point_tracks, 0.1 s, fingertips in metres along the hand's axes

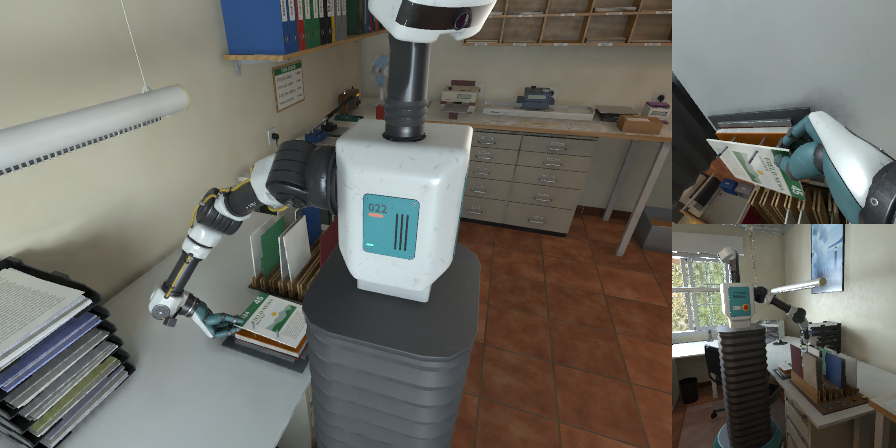R -283 293 1095, 98 -3 20, -5 92 38, 0, tips 16 39 124, 21 52 126, 4 51 125, -13 48 122, -26 53 107. Base. Camera 864, -4 -86 -51
0: (196.5, 325.7, 1.071)
1: (239.2, 319.5, 1.092)
2: (239.5, 325.1, 1.099)
3 thumb: (0.016, 0.039, 0.124)
4 index: (0.021, 0.052, 0.126)
5 middle: (0.004, 0.051, 0.125)
6 ring: (-0.013, 0.048, 0.122)
7 little: (-0.026, 0.053, 0.107)
base: (0.000, 0.000, 0.000)

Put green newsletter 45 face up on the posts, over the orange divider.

0: (196.1, 324.5, 1.067)
1: (239.2, 320.1, 1.092)
2: (239.1, 325.6, 1.100)
3 thumb: (0.016, 0.071, 0.106)
4 index: (0.019, 0.030, 0.114)
5 middle: (0.005, 0.046, 0.122)
6 ring: (-0.012, 0.042, 0.119)
